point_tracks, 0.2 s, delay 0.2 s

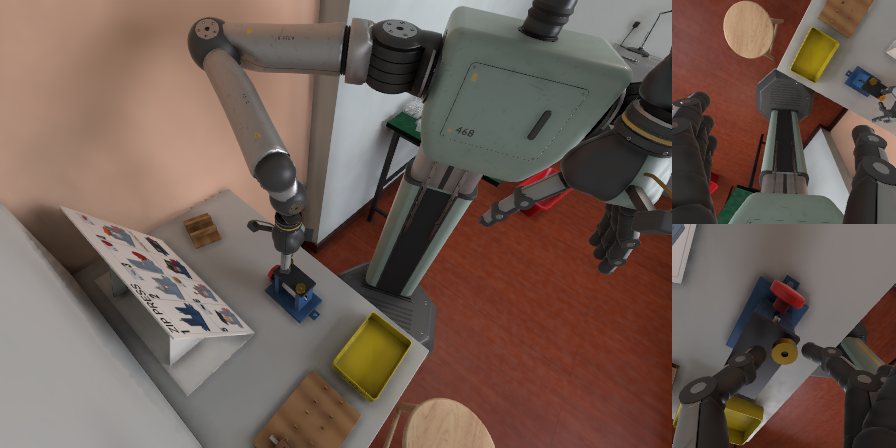R -123 94 815, -11 64 76, 7 -76 65, 32, tips 0 -26 145, 23 101 131, 0 24 147, -23 95 136. L 279 13 414, -12 64 76, -95 -29 9, 126, tips 0 76 145, 23 -74 147, 0 -74 147, -23 -74 147. Base. Camera 1560, 13 -64 -75
0: (287.6, 230.4, 0.724)
1: (286.0, 267.8, 0.798)
2: (289.4, 251.0, 0.832)
3: (0.000, -0.026, 0.145)
4: (0.023, 0.101, 0.131)
5: (0.000, 0.024, 0.147)
6: (-0.023, 0.095, 0.136)
10: (620.5, 160.3, 0.323)
11: (491.4, 216.7, 0.420)
12: (603.6, 249.0, 0.407)
13: (0.000, 0.076, 0.145)
14: (0.023, -0.074, 0.147)
15: (0.000, -0.074, 0.147)
16: (-0.023, -0.074, 0.147)
base: (0.000, 0.000, 0.000)

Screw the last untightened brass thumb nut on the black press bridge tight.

0: (287.5, 230.3, 0.724)
1: (294.3, 265.5, 0.805)
2: (281.1, 252.8, 0.826)
4: (0.023, 0.103, 0.129)
5: (0.000, 0.025, 0.147)
6: (-0.023, 0.100, 0.131)
10: (620.5, 160.2, 0.323)
11: (491.4, 216.5, 0.420)
12: (603.6, 248.8, 0.407)
